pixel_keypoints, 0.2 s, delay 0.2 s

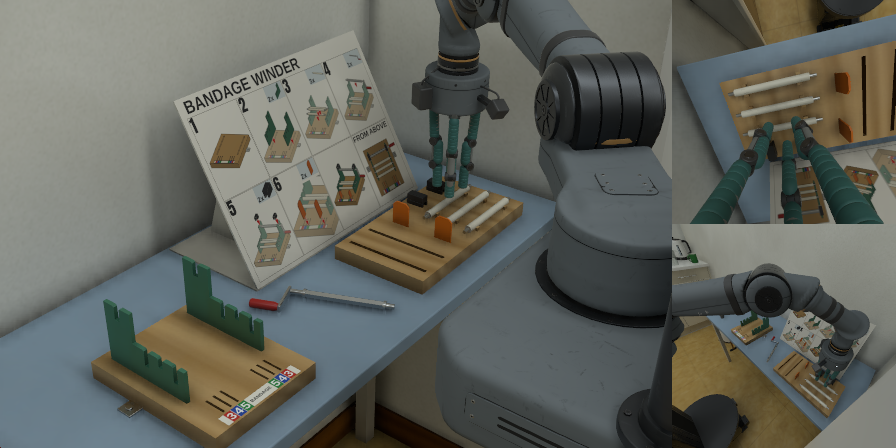R 189 -69 1536, 0 87 49, -14 49 -86, 34. Base. Camera 766, 0 -87 -49

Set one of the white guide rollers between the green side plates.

R616359508612446508611469508 B500500500
